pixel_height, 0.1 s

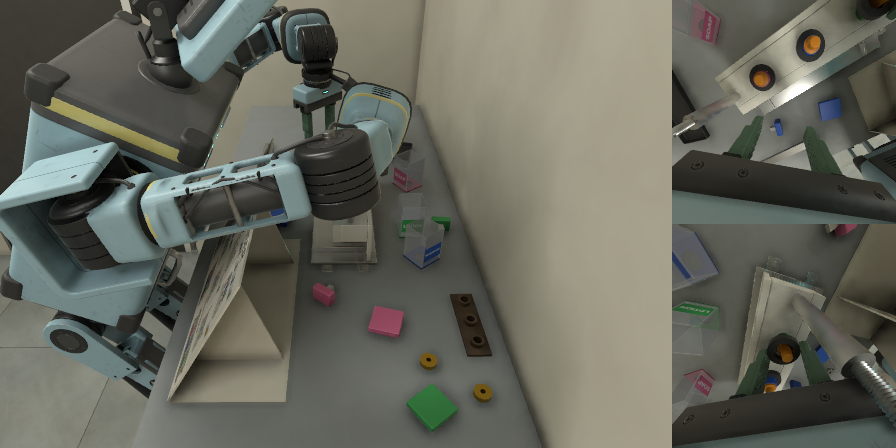R 31 546 841, -20 97 15, -86 -10 -50, 43. L -42 497 1019, 0 100 1, -71 1 -71, 57. Base. Camera 690, 0 60 80, 100 0 0

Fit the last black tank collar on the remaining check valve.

R349190142500500499490 L318132192 B500500500
